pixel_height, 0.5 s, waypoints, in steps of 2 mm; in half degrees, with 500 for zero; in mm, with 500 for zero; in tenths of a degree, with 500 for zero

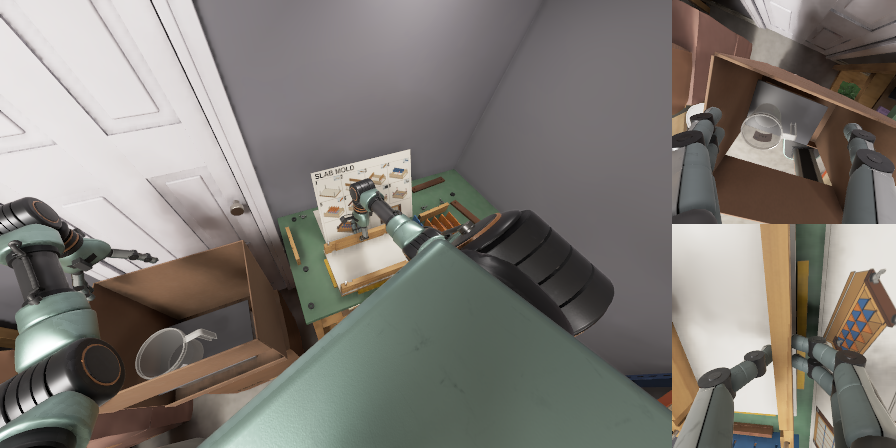R 100 773 518, 4 99 -10, -36 11 92, 13, tips 0 -16 145, 12 14 146, -12 13 145. L -565 555 243, 0 100 0, 78 0 63, 126, tips 0 75 145, 12 -74 147, -12 -74 147. Base. Camera 1687, 0 80 60, 100 0 0

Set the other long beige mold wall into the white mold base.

R359232466500500500513t500493501i500508500m500508501 L120274566 B500500500
